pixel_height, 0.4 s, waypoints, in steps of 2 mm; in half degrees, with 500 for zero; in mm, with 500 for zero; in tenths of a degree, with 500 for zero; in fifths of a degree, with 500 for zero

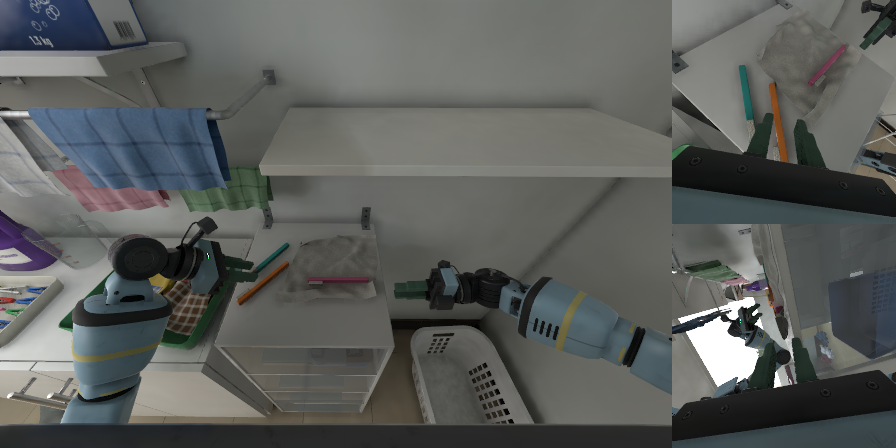R 157 498 293, -99 14 5, 14 99 0, 22. L -205 443 312, 61 71 35, 51 -1 -86, 29. Base. Head 0 43. Camera 1398, 0 68 73, 100 0 0

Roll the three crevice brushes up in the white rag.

R398290450 L255257473495471507501 B500500500 E499500
